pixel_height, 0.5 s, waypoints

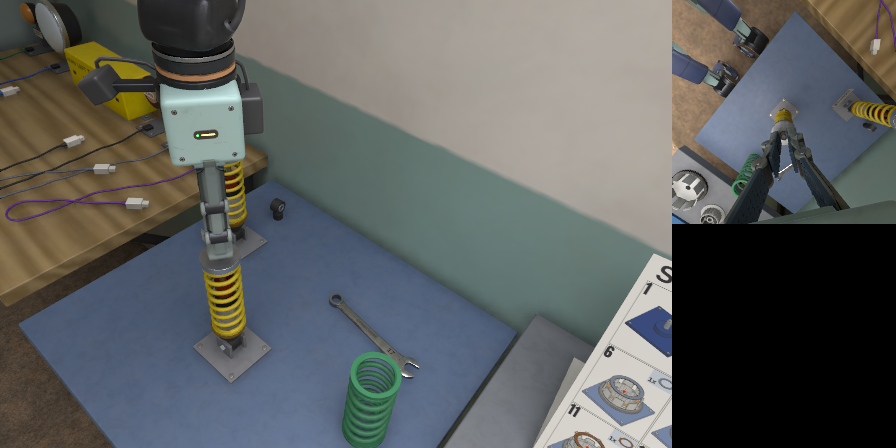R -104 356 373, -1 100 0, -28 0 96, 13. Base. Camera 569, 4 66 75, 100 -6 0

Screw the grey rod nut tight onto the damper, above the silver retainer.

R217236210500500500497 B500500500
